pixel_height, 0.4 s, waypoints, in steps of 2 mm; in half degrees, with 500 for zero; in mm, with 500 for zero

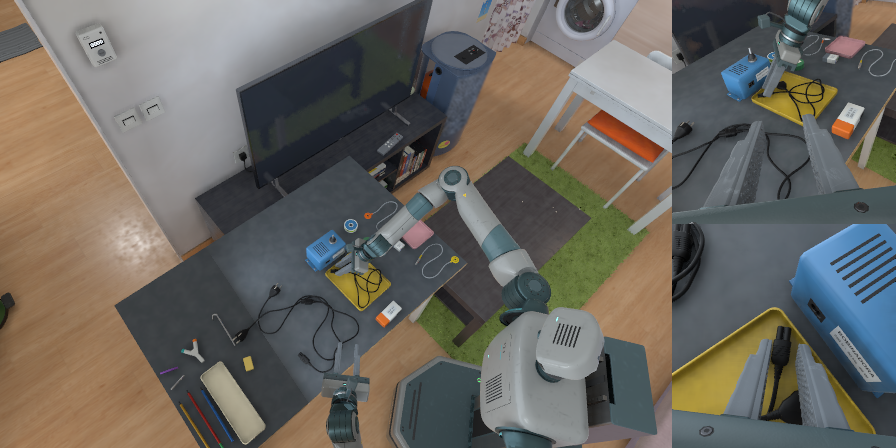R 69 1519 718, -51 86 2, 3 0 100, 26. L 84 1286 340, 10 47 88, 99 -1 -11, 40. Camera 2287, 3 85 52, 100 -4 0

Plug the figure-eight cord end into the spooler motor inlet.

R338269381500500500500 L347348500500499500500
